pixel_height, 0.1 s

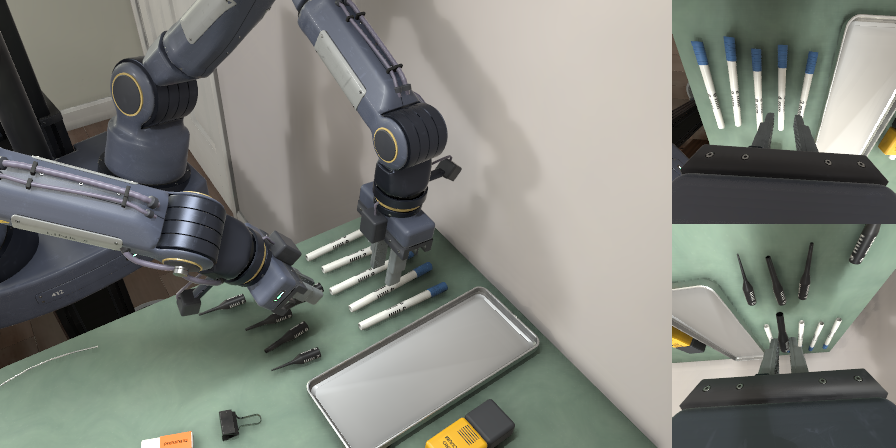R -43 643 533, 52 80 30, -50 1 86, 14. L 65 663 588, -8 100 -5, 51 0 -86, 28. Camera 728, -1 70 72, 100 1 0

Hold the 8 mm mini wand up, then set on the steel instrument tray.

R285275093506498490486 L369253061500498500500
